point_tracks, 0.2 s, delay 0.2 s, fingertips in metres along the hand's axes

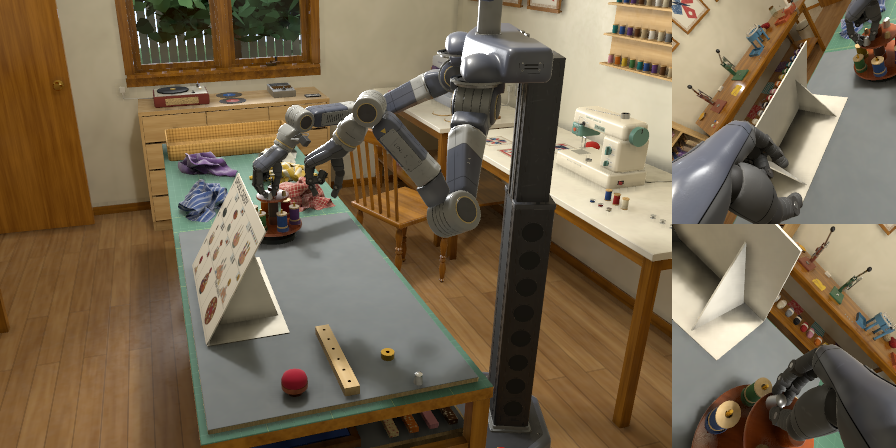R -200 -95 1934, 1 92 40, -90 18 -39, 9, tips 15 35 125, 24 61 125, 6 57 126, -10 42 58, -22 41 52. L -27 -77 1517, 1 92 39, 95 12 -31, 19, tips 15 -23 124, 15 -70 125, 7 -43 74, -10 -40 66, -21 -39 60. Base. Camera 841, -2 -92 -39
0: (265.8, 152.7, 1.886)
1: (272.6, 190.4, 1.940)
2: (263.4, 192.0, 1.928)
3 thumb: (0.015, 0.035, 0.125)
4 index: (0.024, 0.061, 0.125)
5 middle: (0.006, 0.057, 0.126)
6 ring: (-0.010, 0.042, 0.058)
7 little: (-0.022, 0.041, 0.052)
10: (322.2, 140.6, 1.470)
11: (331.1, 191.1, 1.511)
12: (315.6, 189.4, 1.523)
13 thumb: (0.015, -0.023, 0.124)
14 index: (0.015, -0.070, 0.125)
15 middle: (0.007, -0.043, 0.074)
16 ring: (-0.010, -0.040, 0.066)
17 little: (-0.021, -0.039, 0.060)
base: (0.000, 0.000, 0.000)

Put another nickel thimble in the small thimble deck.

0: (265.8, 153.0, 1.886)
1: (272.1, 190.8, 1.939)
2: (263.9, 192.2, 1.929)
3 thumb: (0.015, 0.034, 0.125)
4 index: (0.024, 0.060, 0.125)
5 middle: (0.006, 0.056, 0.126)
6 ring: (-0.010, 0.042, 0.057)
7 little: (-0.021, 0.040, 0.053)
10: (322.2, 140.6, 1.470)
11: (331.2, 191.1, 1.511)
12: (315.5, 189.4, 1.523)
14 index: (0.015, -0.071, 0.125)
15 middle: (0.007, -0.043, 0.075)
17 little: (-0.021, -0.039, 0.059)
